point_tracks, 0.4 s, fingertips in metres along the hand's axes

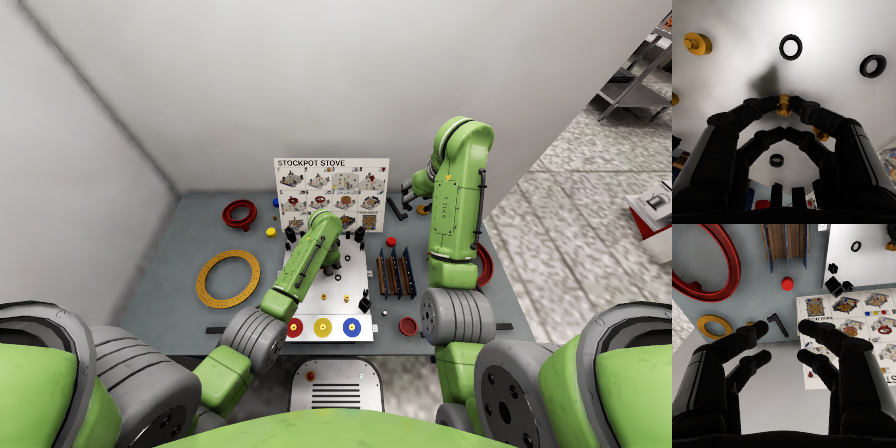R 231 -62 652, 2 32 95, -100 -6 4, 30, tips 18 -23 146, 18 23 147, -18 23 147, -18 -23 147. L -30 149 829, 0 58 82, -58 -67 47, 8, tips 19 11 146, 18 -12 147, -18 -4 144, -18 6 144. Base. Head 0 55. Camera 820, 0 -57 -82
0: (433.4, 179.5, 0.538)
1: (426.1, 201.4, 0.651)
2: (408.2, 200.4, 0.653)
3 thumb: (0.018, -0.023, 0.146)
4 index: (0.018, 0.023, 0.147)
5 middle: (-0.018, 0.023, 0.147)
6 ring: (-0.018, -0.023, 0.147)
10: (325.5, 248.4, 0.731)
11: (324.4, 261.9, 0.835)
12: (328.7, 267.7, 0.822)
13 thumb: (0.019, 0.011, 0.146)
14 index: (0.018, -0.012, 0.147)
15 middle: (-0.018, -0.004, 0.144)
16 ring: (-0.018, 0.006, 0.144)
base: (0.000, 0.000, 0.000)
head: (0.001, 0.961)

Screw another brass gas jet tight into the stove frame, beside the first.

0: (433.7, 179.4, 0.539)
1: (426.4, 201.4, 0.651)
2: (408.4, 200.4, 0.653)
3 thumb: (0.018, -0.023, 0.147)
10: (326.4, 247.8, 0.731)
11: (324.7, 260.5, 0.838)
12: (330.2, 267.8, 0.821)
13 thumb: (0.019, 0.016, 0.145)
14 index: (0.018, -0.017, 0.146)
15 middle: (-0.018, -0.010, 0.144)
16 ring: (-0.018, 0.012, 0.144)
